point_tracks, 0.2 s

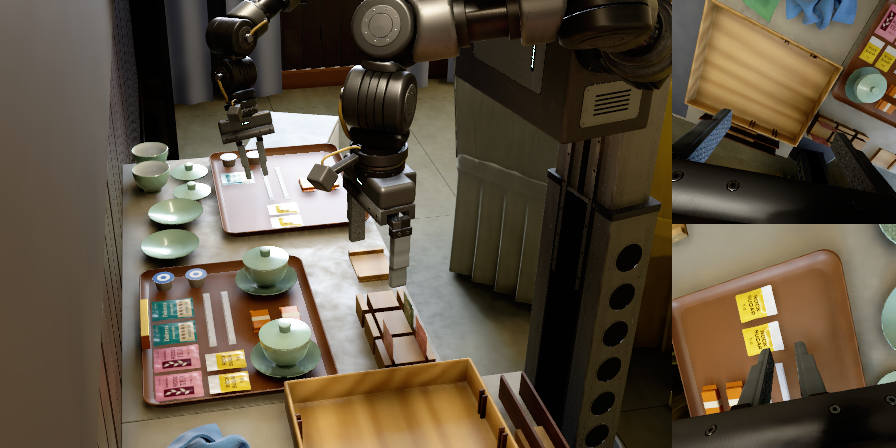R -169 -111 1956, 21 96 19, -97 23 -10, 24. L 51 37 1170, 0 87 49, -39 -45 80, 110. Base. Camera 949, 0 -87 -49
0: (242.6, 115.1, 1.933)
1: (265.7, 168.4, 1.958)
2: (245.3, 173.1, 1.954)
10: (377.4, 167.1, 1.111)
11: (354.4, 229.2, 1.222)
12: (398.4, 278.0, 1.118)
base: (0.000, 0.000, 0.000)

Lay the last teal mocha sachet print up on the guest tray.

0: (258.5, 122.7, 1.883)
1: (281.5, 177.4, 1.907)
2: (260.6, 182.1, 1.903)
10: (377.7, 166.7, 1.112)
11: (354.6, 228.9, 1.222)
12: (398.5, 277.6, 1.118)
